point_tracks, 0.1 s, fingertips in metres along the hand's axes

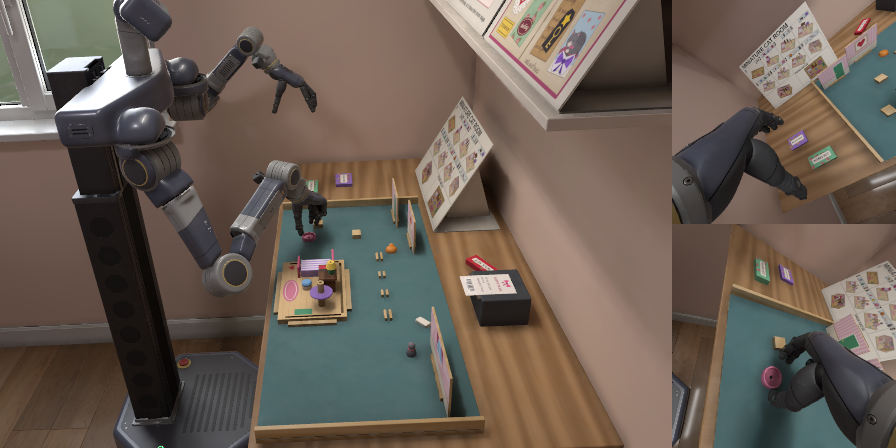R -80 4 1706, 4 87 49, 49 -45 75, 52, tips 15 13 125, 23 80 125, 6 80 126, -10 40 66, -21 39 59. L -130 -354 1871, 4 87 49, -100 5 0, 96, tips 15 12 123, 21 -106 124, 4 -106 125, -13 -107 122, -28 -104 102. Base. Camera 1697, -4 -87 -49
0: (303.7, 186.0, 1.647)
1: (299.7, 230.3, 1.679)
2: (313.1, 218.8, 1.733)
3 thumb: (0.015, 0.013, 0.125)
4 index: (0.023, 0.080, 0.125)
5 middle: (0.006, 0.080, 0.126)
6 ring: (-0.010, 0.040, 0.066)
7 little: (-0.021, 0.039, 0.059)
10: (289.8, 69.2, 1.812)
11: (274.0, 108.8, 1.870)
12: (311.6, 107.0, 1.871)
13 thumb: (0.015, 0.012, 0.123)
14 index: (0.021, -0.106, 0.124)
15 middle: (0.004, -0.106, 0.125)
16 ring: (-0.013, -0.107, 0.122)
17 little: (-0.028, -0.104, 0.102)
base: (0.000, 0.000, 0.000)

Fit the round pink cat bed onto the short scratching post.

0: (304.7, 190.5, 1.656)
1: (300.7, 234.5, 1.688)
2: (313.9, 222.9, 1.742)
4 index: (0.023, 0.081, 0.125)
6 ring: (-0.010, 0.041, 0.066)
10: (289.8, 69.2, 1.812)
11: (274.0, 108.9, 1.871)
12: (311.6, 107.0, 1.871)
